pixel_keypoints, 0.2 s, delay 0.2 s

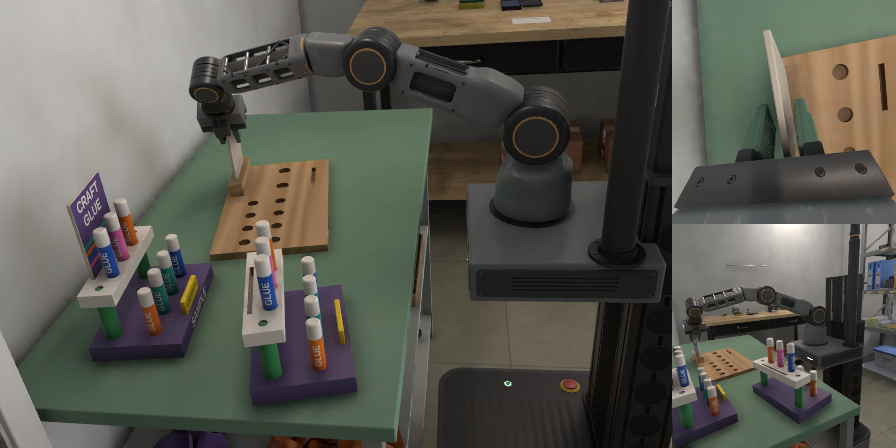R -236 -201 1482, 9 44 90, 99 -9 -5, 24. Base. Camera 678, -10 -86 -49

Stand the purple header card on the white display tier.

R381317500388366500400364501 B500500500
